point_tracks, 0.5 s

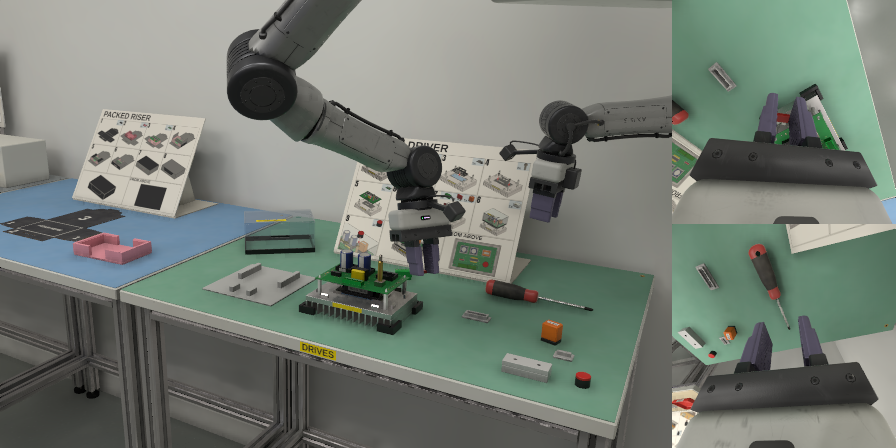R 401 -24 1252, -9 94 33, 58 -22 79, 35. L 153 75 1135, 10 99 3, -95 11 -30, 18. Base. Camera 1349, 1 -96 -28
0: (556.3, 149.6, 1.213)
1: (539.0, 213.6, 1.230)
2: (548.3, 207.8, 1.274)
10: (416.0, 197.8, 1.131)
11: (413.0, 267.7, 1.129)
12: (432.8, 265.0, 1.140)
base: (0.000, 0.000, 0.000)

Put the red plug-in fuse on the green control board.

0: (556.1, 149.7, 1.213)
1: (539.0, 213.8, 1.230)
2: (548.3, 207.9, 1.274)
10: (367.5, 173.2, 1.143)
11: (396.2, 235.4, 1.122)
12: (405.2, 230.8, 1.144)
